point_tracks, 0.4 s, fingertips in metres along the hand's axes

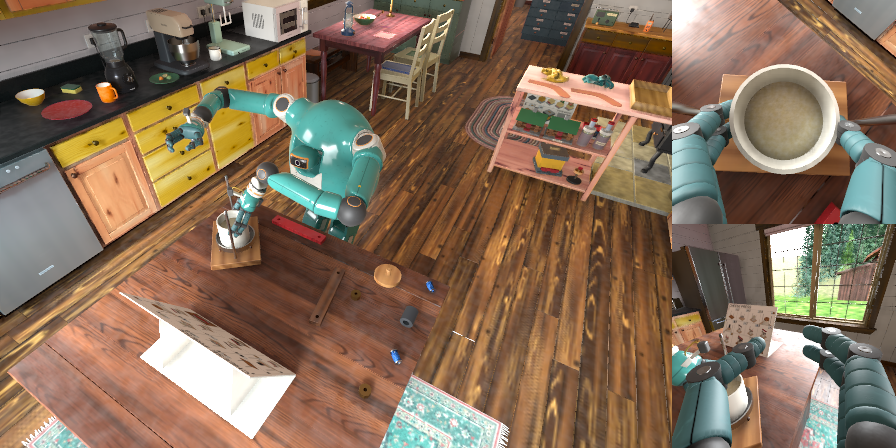R -527 -262 1242, -5 67 -74, -100 -7 0, 40, tips 0 -29 146, 12 28 147, -12 28 147. L -357 -7 1281, -59 67 45, -21 -67 71, 94, tips 0 57 146, 12 -54 147, -12 -54 147. Base. Camera 1898, 3 -74 -67
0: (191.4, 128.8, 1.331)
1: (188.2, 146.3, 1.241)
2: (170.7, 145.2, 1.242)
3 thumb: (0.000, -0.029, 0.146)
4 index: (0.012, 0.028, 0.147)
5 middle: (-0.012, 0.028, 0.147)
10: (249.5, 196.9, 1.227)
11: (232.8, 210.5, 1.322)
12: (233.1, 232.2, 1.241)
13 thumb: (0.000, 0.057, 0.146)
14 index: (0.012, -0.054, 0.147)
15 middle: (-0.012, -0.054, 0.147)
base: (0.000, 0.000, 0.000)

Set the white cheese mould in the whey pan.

0: (191.2, 128.9, 1.330)
1: (188.1, 146.4, 1.241)
2: (170.4, 145.2, 1.241)
10: (249.4, 196.5, 1.225)
11: (232.7, 211.4, 1.315)
12: (233.0, 230.3, 1.245)
13 thumb: (0.000, 0.016, 0.141)
14 index: (0.012, -0.021, 0.144)
15 middle: (-0.012, -0.022, 0.144)
